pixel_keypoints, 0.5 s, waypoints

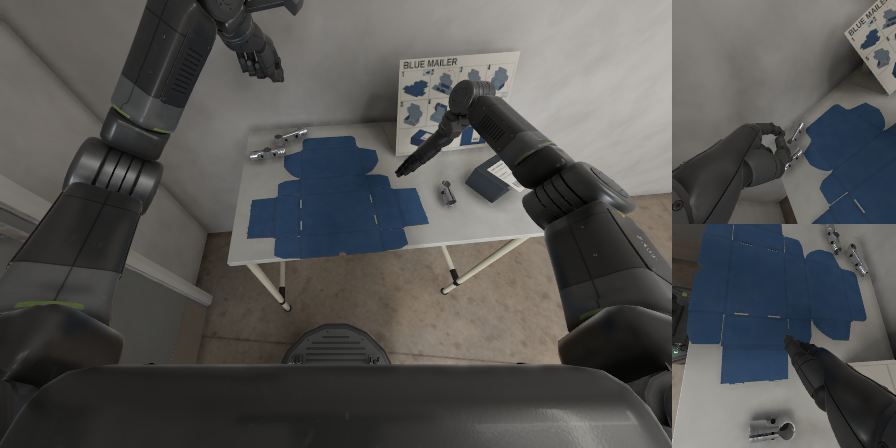R 287 -141 675, 36 74 57, -79 -8 61, 29, tips 55 104 74, 26 141 100, 5 154 102, -17 145 98, -40 123 85. L -143 -290 492, 0 54 84, -1 84 -54, 0, tips 33 -78 95, 29 -110 121, 5 -40 64, -10 -38 58, -22 -38 54. Base. Head 0 55. Camera 588, 0 -54 -84

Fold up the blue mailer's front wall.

R585381527597435528584435519t500500500i501502497m500500500r500500499l500499501 L398304664414381632418375629t500500500m500500500r500500500l500500500 B500500500
